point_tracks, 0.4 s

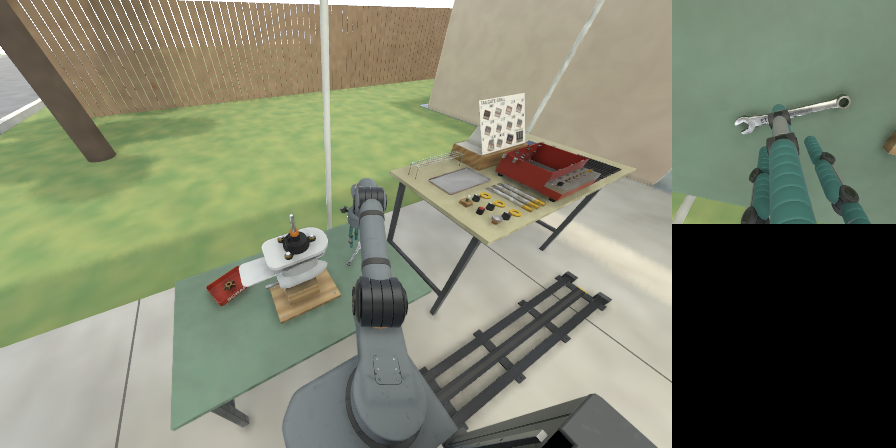R 102 90 1095, 0 73 68, 4 68 -73, 50. Base. Camera 864, 0 -74 -67
0: (357.7, 223.4, 1.013)
1: (355.1, 236.2, 1.120)
2: (356.7, 246.9, 1.069)
base: (0.000, 0.000, 0.000)

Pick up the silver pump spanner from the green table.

0: (355.7, 230.2, 1.031)
1: (353.2, 242.4, 1.138)
2: (355.1, 253.0, 1.086)
base: (0.000, 0.000, 0.001)
